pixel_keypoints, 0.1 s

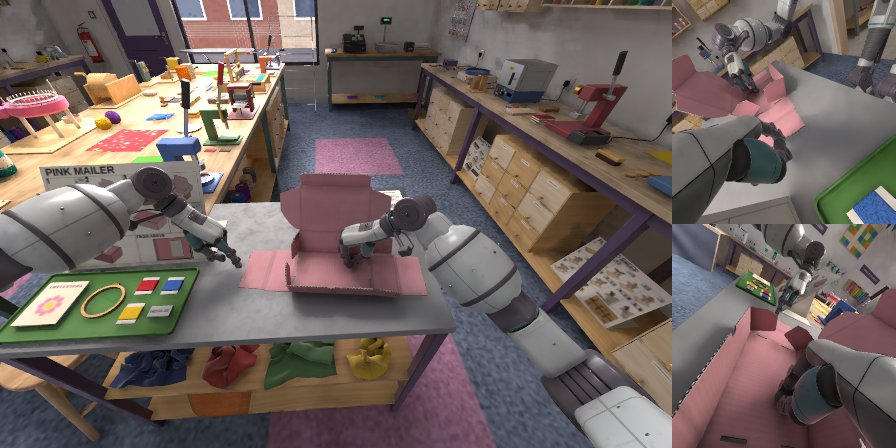R 49 114 746, -10 73 68, -95 -28 16, 0, tips 20 56 151, 30 64 155, 7 61 153. L -362 98 744, -9 74 67, -99 -10 -2, 0, tips 44 -95 117, 40 -136 149, 7 -50 81. Base. Head 0 42. Camera 604, 0 -75 -67

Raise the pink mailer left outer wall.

R521523527520566522510562525t505526488i499478490m500492496 L370508518378550515384551515t500500500m500500500 B500500500
